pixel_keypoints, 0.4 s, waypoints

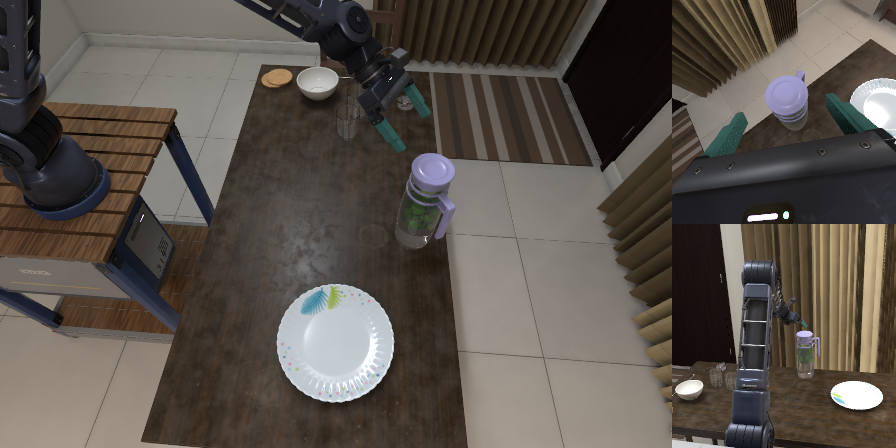R 155 -196 752, 63 69 35, -52 71 -47, 110. Camera 878, 0 -56 -83

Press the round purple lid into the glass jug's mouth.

R539281498586327499559383499
